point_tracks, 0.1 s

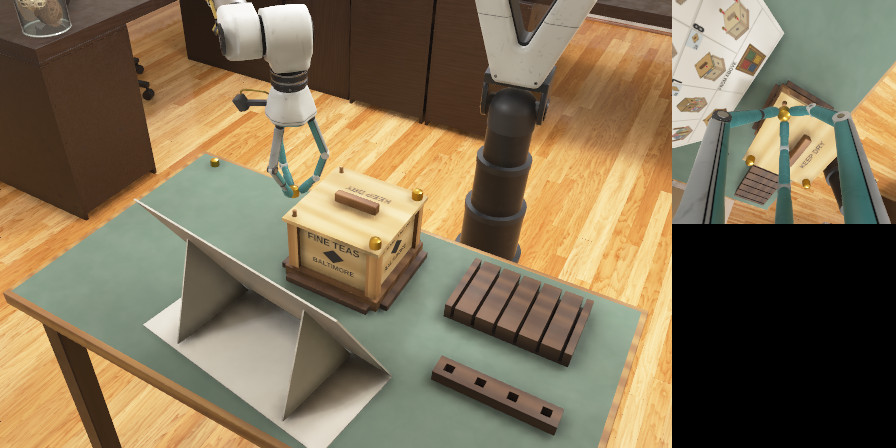R -75 -66 1176, 0 78 63, 52 -54 67, 16, tips 0 -15 199, 13 8 199, -11 7 199. Base. Camera 1691, 0 -78 -62
0: (290.6, 128.5, 1.101)
1: (287.7, 191.5, 1.164)
2: (298.9, 181.4, 1.188)
3: (0.000, -0.015, 0.199)
4: (0.013, 0.008, 0.199)
5: (-0.011, 0.007, 0.199)
base: (0.000, 0.000, 0.000)

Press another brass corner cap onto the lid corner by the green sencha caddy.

0: (291.2, 136.3, 1.111)
1: (290.6, 196.2, 1.179)
2: (297.1, 190.3, 1.193)
3: (0.000, -0.008, 0.197)
4: (0.004, 0.002, 0.196)
5: (-0.002, 0.002, 0.195)
